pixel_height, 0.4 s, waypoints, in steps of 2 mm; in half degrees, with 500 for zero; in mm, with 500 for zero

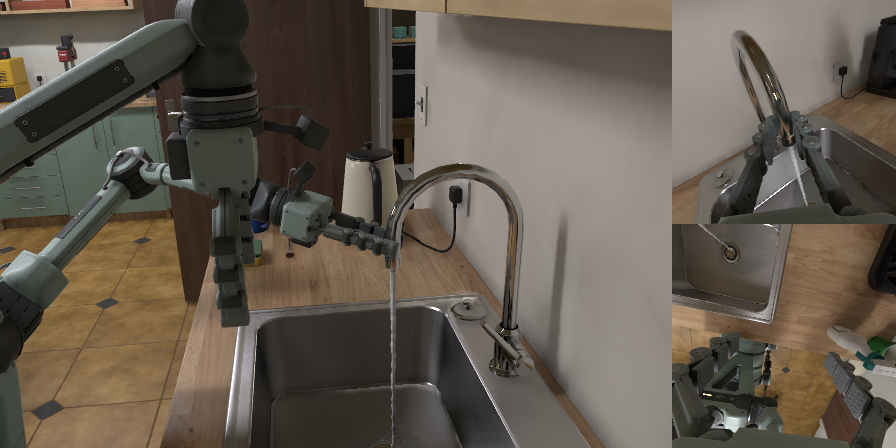R -101 257 502, 0 100 0, 9 0 -100, 116. L 66 349 824, 91 22 -36, -37 0 -93, 22. Camera 1502, -1 36 93, 100 4 0

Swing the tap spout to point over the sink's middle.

R240290623 L388241577500500500518
